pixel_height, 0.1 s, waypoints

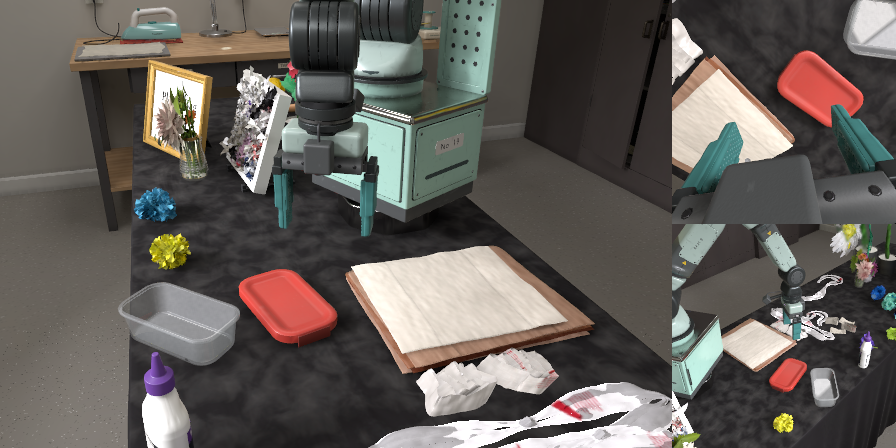R -12 332 675, 0 100 1, -98 0 20, 94. Camera 506, 0 45 89, 100 0 0

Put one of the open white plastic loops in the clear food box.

R345235159499491500500
